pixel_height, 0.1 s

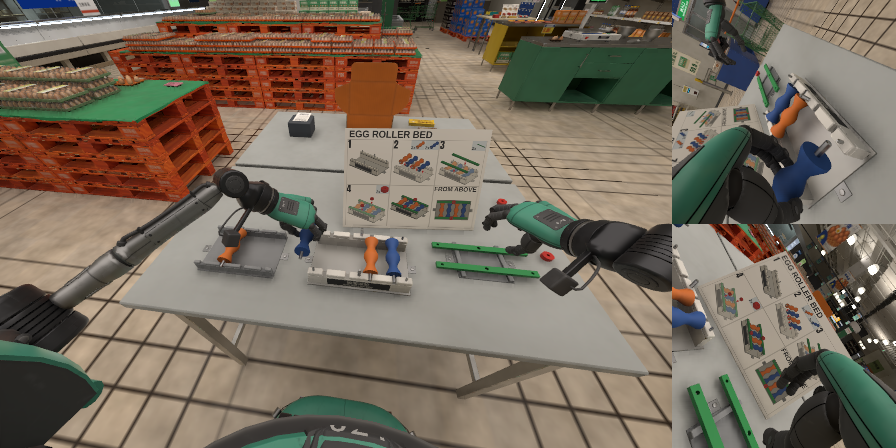R 354 371 317, 13 91 39, -41 -31 86, 46, tips 15 16 125, 23 77 125, 6 77 125, -10 40 66, -21 39 60. L -78 426 377, 9 94 32, -99 4 14, 31, tips 15 -23 124, 24 -69 125, 6 -69 126, -10 -43 56, -22 -42 51. Base. Camera 541, -1 72 70, 100 1 0

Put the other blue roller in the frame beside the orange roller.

R500236170500500500501t500500500i500500500m500500500l500500500 L326236113499500492485t501480495i499509498m500510497r500500500l501501500 B500500500
